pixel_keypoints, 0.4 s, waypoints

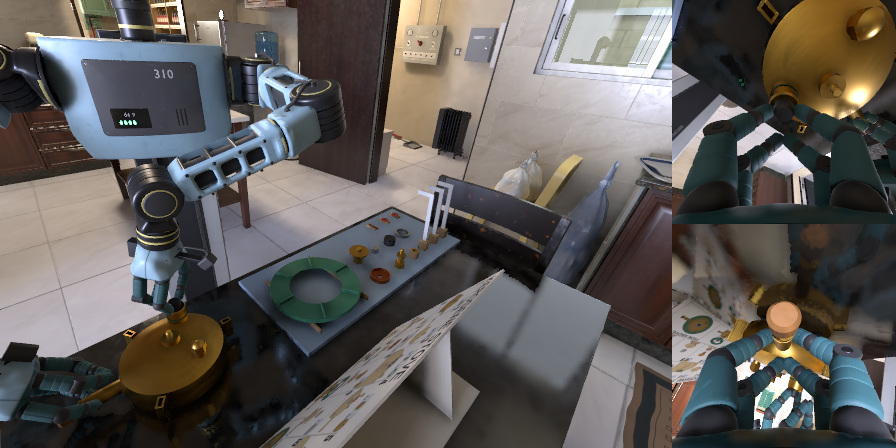R -376 257 479, 66 39 65, -67 -8 73, 15, tips 19 -16 130, 19 15 130, -19 5 131, -19 -5 131. L -315 137 559, -23 83 51, -6 51 -86, 19, tips 19 17 131, 19 -18 131, -19 -7 131, -19 5 131. Base. Camera 1302, 5 -86 -51

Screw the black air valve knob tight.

R156737500261747511260738489t500514495i499480491m500478488r500522488 L322534495329605543342599501t500493497i500513496m500512494r500488494 B500500500
